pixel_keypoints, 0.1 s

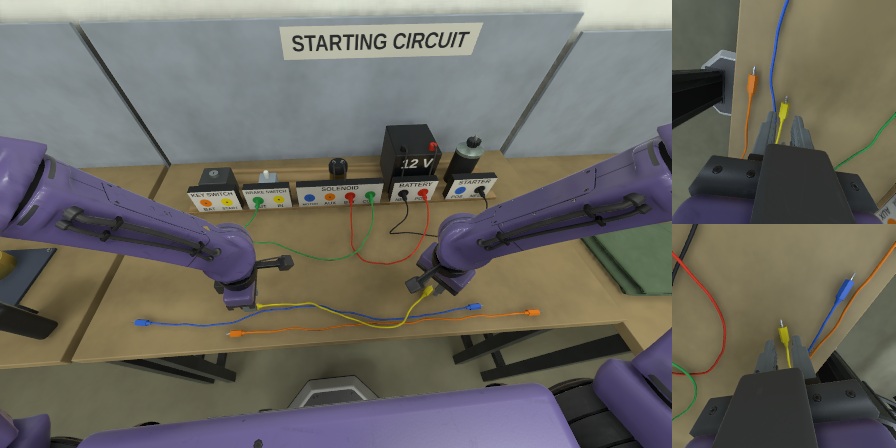R 226 142 581, 7 55 83, 67 59 -45, 24. L -193 171 560, -10 61 79, -13 -79 60, 24. Base. Head -5 53. Camera 1487, 0 -61 -80

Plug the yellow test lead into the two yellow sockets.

R610557500587579499603599499 L403576500415598500413626500 B500500500 E500500
